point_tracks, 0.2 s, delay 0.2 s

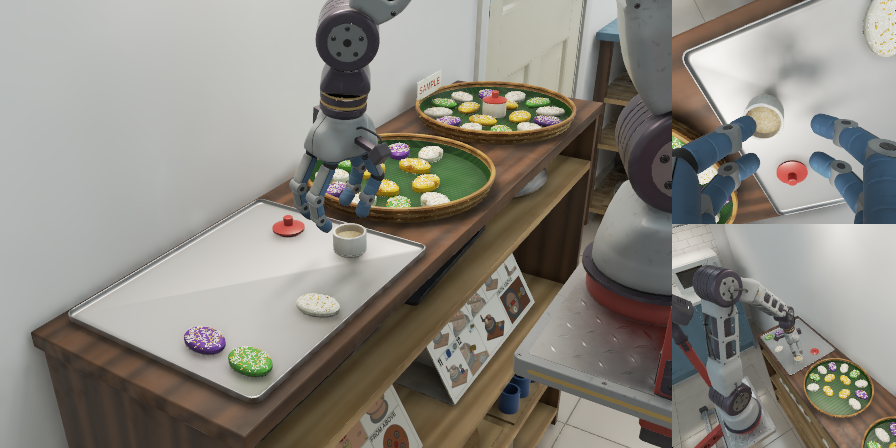R 0 -21 1044, -6 83 56, -78 31 -54, 45, tips 18 -30 147, 18 31 147, -18 30 146, -18 -30 146. Camera 544, -3 -89 -46
0: (340.5, 129.4, 0.977)
1: (353.5, 201.0, 1.061)
2: (316.3, 215.1, 1.026)
3: (0.018, -0.030, 0.147)
4: (0.018, 0.031, 0.147)
5: (-0.018, 0.030, 0.146)
6: (-0.018, -0.030, 0.146)

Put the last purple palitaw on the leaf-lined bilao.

0: (285.0, 153.0, 0.911)
1: (301.1, 226.9, 0.996)
2: (262.3, 244.9, 0.957)
3: (0.018, -0.031, 0.147)
